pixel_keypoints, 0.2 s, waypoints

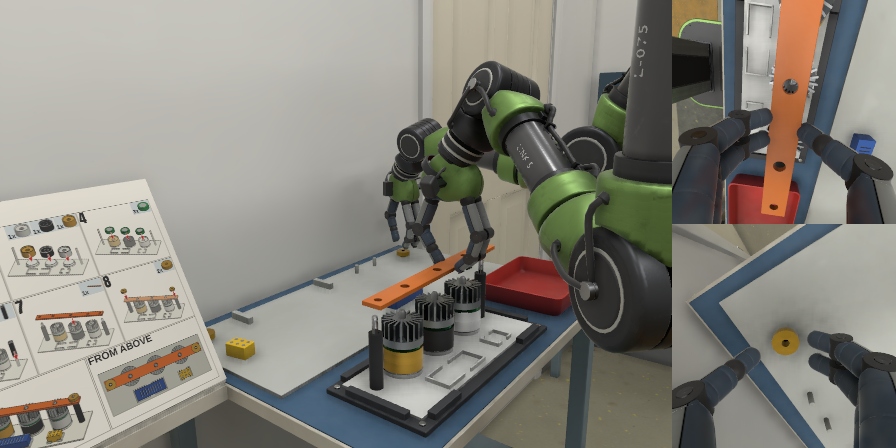R 149 31 1236, 3 97 24, 42 20 -88, 43, tips 0 -31 145, 12 29 146, -12 30 146. L 167 51 795, 4 98 17, -77 -7 63, 22, tips 0 20 144, 12 -19 146, -12 -19 146. Base. Camera 375, -4 -97 -24

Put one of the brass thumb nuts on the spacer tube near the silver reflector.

R565441499557514502574524497t500500500i500501500m500500500 L612432503604554497621557508t500480492i500516494m500517494 B500500500
